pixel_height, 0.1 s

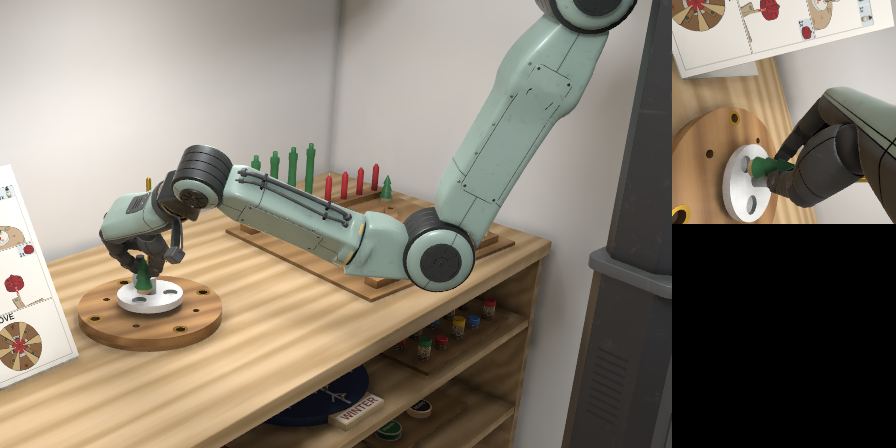R -259 620 1355, 7 85 52, -97 -6 24, 2, tips 20 39 148, 22 68 150, 8 54 76, -13 52 68. Base. Camera 726, 3 36 93, 100 -7 0

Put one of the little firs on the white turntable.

R137268098498497500498t501512497i502488496m500500500r500500500 B500500500
